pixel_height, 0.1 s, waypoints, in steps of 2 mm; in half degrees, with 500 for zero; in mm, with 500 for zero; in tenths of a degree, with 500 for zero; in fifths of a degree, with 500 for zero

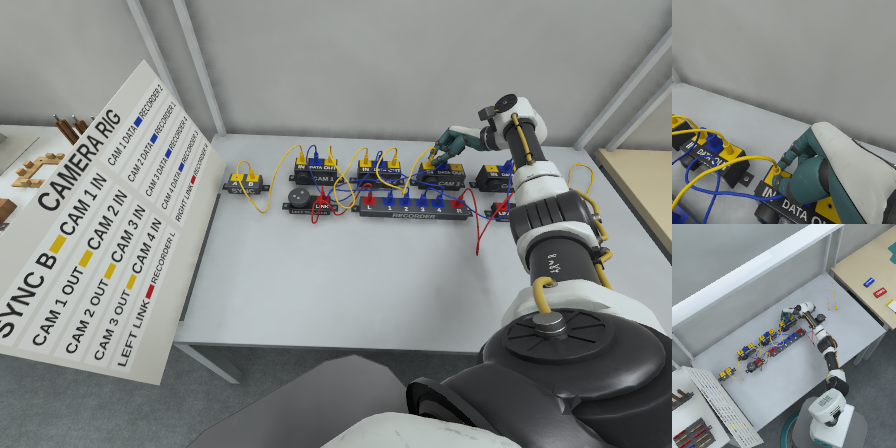R 287 534 639, -58 80 -10, -14 2 99, 0, tips 14 35 124, 16 55 126, 7 45 63, -10 43 56, -22 42 51. Base. Head -29 50. Camera 1402, 2 80 60, 100 -3 0

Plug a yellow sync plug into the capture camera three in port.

R433157434501500492500t502502499i501499499m500499505r500499504l501498505 B500500500 E499500
